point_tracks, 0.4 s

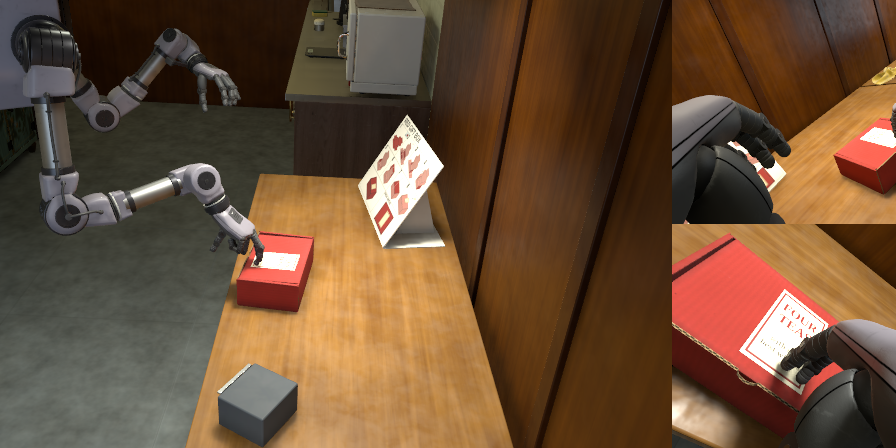R -256 75 1656, -20 85 50, 97 23 -1, 96, tips 15 -13 123, 26 106 124, 5 104 125, -11 40 66, -27 38 59. L -360 -357 1933, 15 99 5, -82 10 56, 78, tips 15 0 125, 25 -93 125, 5 -93 125, -15 -93 122, -38 -93 107. Base. Camera 1763, 5 -87 -49
0: (240.9, 212.3, 1.596)
1: (213.1, 247.0, 1.656)
2: (257.0, 257.6, 1.655)
3: (0.015, -0.013, 0.123)
4: (0.026, 0.106, 0.124)
5: (0.005, 0.104, 0.125)
6: (-0.011, 0.040, 0.066)
7: (-0.027, 0.038, 0.059)
10: (208.3, 63.7, 1.927)
11: (203.3, 107.0, 1.961)
12: (226.8, 100.4, 1.906)
13: (0.015, 0.000, 0.125)
14: (0.025, -0.093, 0.125)
15: (0.005, -0.093, 0.125)
16: (-0.015, -0.093, 0.122)
17: (-0.038, -0.093, 0.107)
base: (0.000, 0.000, 0.000)

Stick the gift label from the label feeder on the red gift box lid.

0: (259.5, 214.7, 1.592)
1: (230.9, 249.3, 1.652)
2: (274.9, 260.0, 1.651)
3: (0.016, -0.013, 0.123)
5: (0.005, 0.107, 0.125)
7: (-0.027, 0.038, 0.060)
10: (208.4, 63.7, 1.927)
11: (203.5, 107.0, 1.961)
12: (226.9, 100.4, 1.906)
